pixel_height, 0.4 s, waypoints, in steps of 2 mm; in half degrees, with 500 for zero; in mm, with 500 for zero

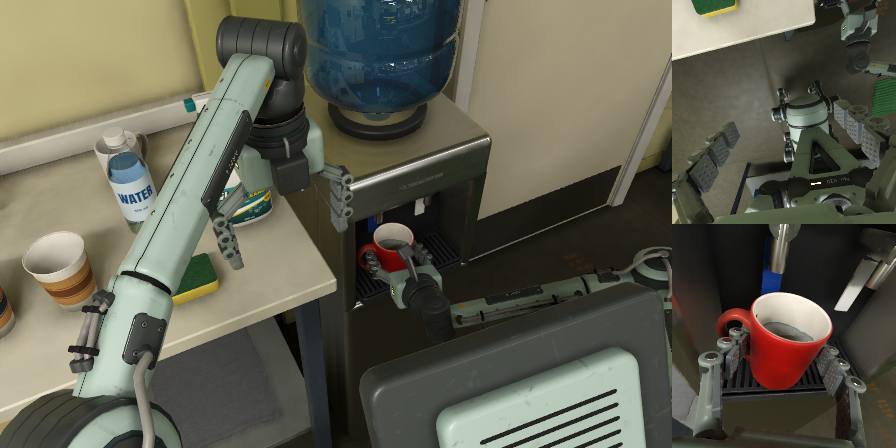R 85 841 760, -22 34 91, 97 0 23, 77. L -71 476 447, 0 100 0, 90 0 43, 116. Camera 1587, -2 71 71, 100 3 0

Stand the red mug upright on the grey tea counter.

R408267399499493500487 L288243556
